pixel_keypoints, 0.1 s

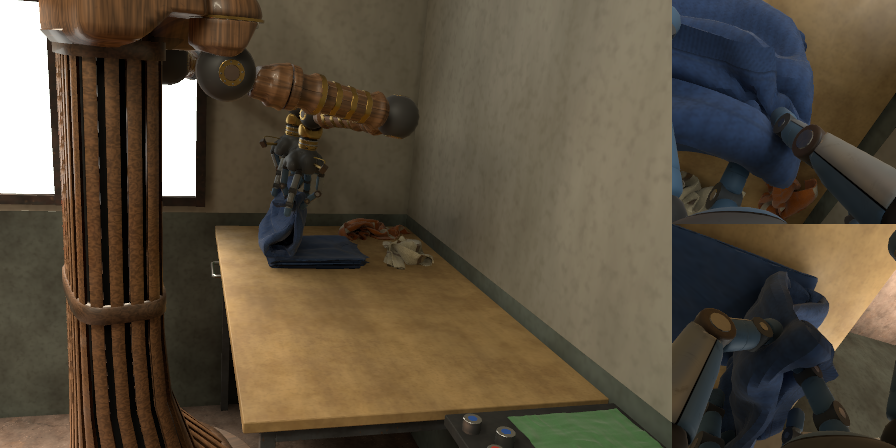R -122 -64 1988, -19 94 28, -96 -23 14, 7, tips 0 -15 176, 116 0 177, -2 12 175, -115 0 177. L -179 -133 2184, -19 94 28, -96 -23 13, 4, tips 0 -4 177, 116 0 177, 4 -28 177, -116 0 177. Base. Camera 1484, 7 -96 -26

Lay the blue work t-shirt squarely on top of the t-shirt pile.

R470417502466473502461471502t500508495i501500499m502489493r500500500 L457394502448443502452445502t500491495i500500500m496514493r500500500 B500500500
